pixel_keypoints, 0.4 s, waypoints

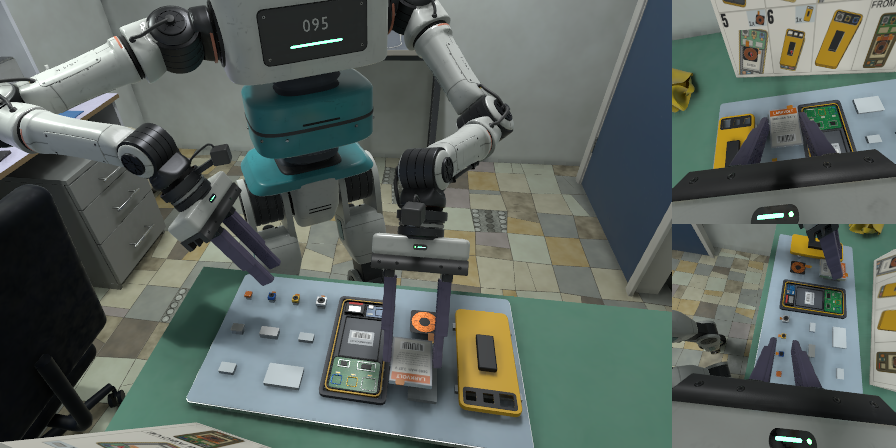R -114 75 709, 59 69 42, -18 62 -76, 28. L 107 182 595, -7 100 1, -98 -7 17, 57. Base. Camera 585, -6 -78 -62

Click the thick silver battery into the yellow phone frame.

R381491500 L540531564512646563557654567 B500500500
